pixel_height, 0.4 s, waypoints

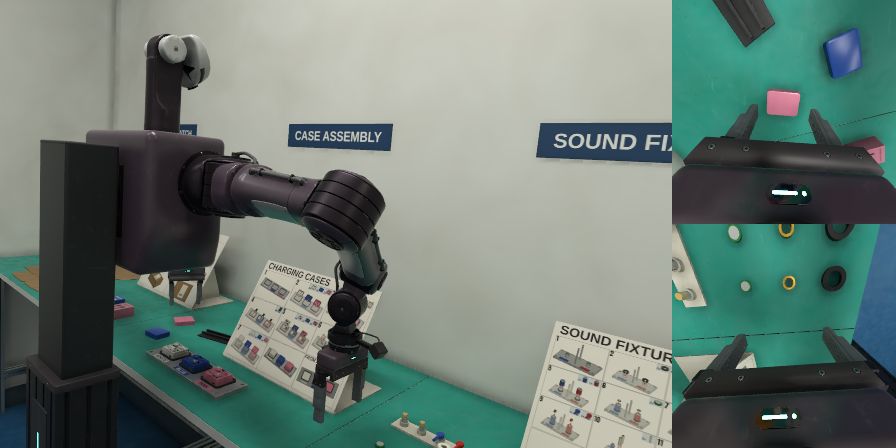R 44 467 873, 0 100 0, -64 0 -77, 110. L -464 470 1479, 0 100 -1, -90 0 -44, 74. Base. Camera 550, 1 12 99, 100 -8 0

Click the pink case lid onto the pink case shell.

R338404084500500500500 L184303066501501500500 B500500500
